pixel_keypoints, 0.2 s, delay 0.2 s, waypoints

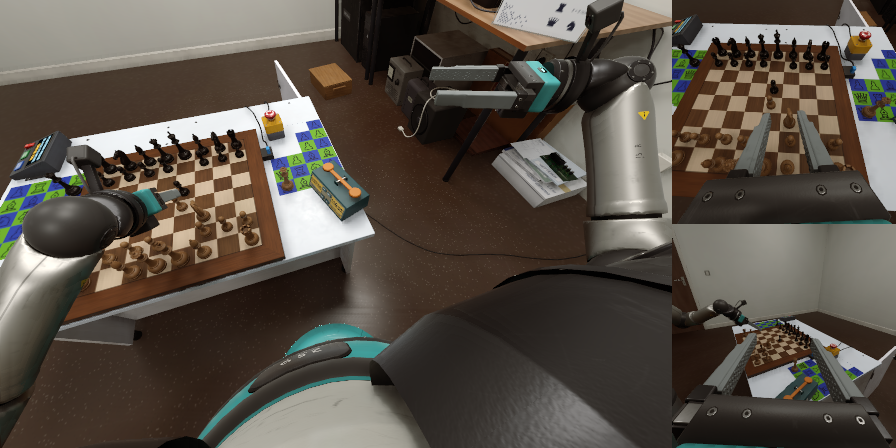R 162 -214 345, -98 -10 14, 17 -78 60, 80. L -360 -53 465, -28 -25 93, 90 -39 17, 38. Camera 545, 0 -52 -85

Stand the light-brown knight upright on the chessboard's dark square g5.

R689293500 L332461662364461635339477625
